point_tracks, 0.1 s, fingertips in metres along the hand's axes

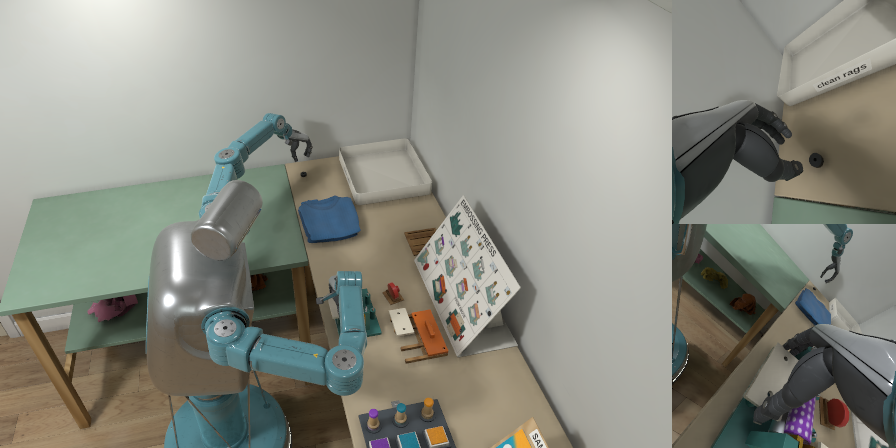R 6 245 1795, 3 75 66, -20 -64 74, 95, tips 15 -8 124, 24 102 125, 6 102 125. L -142 -278 2372, 3 76 65, -75 45 -49, 39, tips 15 -20 125, 24 -74 126, 7 -74 126. Base. Camera 1423, -3 -76 -65
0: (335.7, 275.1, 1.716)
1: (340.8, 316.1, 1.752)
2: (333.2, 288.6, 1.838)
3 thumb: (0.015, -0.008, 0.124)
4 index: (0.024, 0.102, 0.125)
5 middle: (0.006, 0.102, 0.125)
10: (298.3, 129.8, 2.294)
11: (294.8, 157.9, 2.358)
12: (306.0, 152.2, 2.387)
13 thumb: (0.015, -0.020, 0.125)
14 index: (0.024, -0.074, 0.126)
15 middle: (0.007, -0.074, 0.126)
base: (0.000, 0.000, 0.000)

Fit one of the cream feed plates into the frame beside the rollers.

0: (335.5, 276.6, 1.721)
1: (340.4, 315.7, 1.762)
2: (333.8, 291.9, 1.837)
3 thumb: (0.015, 0.010, 0.127)
4 index: (0.023, 0.093, 0.127)
5 middle: (0.006, 0.093, 0.125)
10: (298.3, 129.8, 2.294)
11: (294.7, 158.0, 2.358)
12: (306.0, 152.2, 2.387)
13 thumb: (0.015, -0.019, 0.125)
15 middle: (0.006, -0.074, 0.126)
